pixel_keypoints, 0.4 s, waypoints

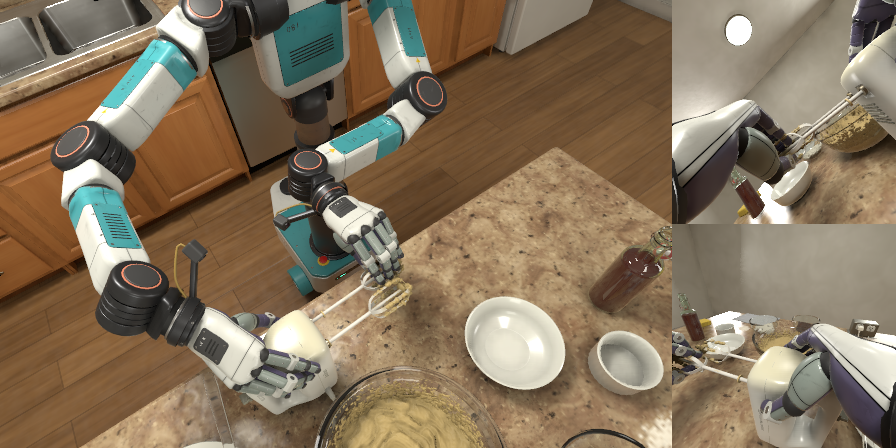R -61 171 588, 68 20 71, 55 50 -67, 79, tips 15 2 122, 21 98 121, 4 94 123, -12 92 120, -28 92 103. L 67 79 653, 53 84 10, -25 4 97, 11, tips 16 -33 121, 20 -61 122, 4 -59 123, -13 -56 119, -28 -58 108. Camera 726, -9 -58 -81

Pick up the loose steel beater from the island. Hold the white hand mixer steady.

R382680502444649493472711510t500532496i499486503m500489500r500500500l500501500 L500479498538575490542576507t501475489i500516495m501509496r500503499l500500500
